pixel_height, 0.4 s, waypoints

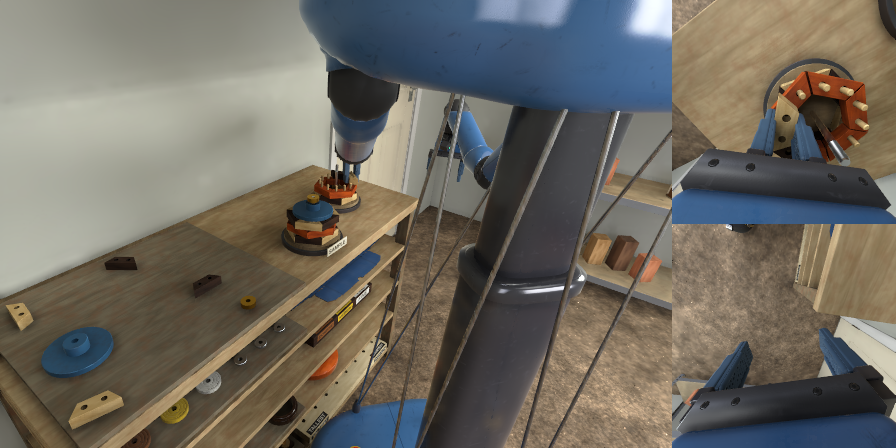R 405 513 1282, 0 100 0, -96 0 28, 94. L 79 529 1249, 2 100 -8, -96 0 -26, 25. Base. Camera 613, 3 49 87, 100 -5 0

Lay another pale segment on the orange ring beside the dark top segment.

R443174100 L350178081500500500517 B500500500
